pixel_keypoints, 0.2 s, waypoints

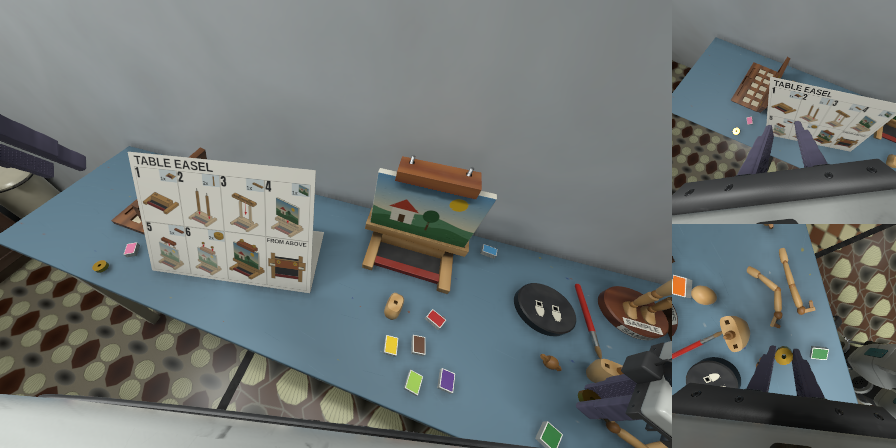R 445 306 450, 0 63 77, -76 50 -41, 30. L -417 -90 390, 4 18 98, 98 -22 0, 40. Base. Camera 608, 0 -63 -78

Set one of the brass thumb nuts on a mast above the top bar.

R819732504755742490751756517 L119340500
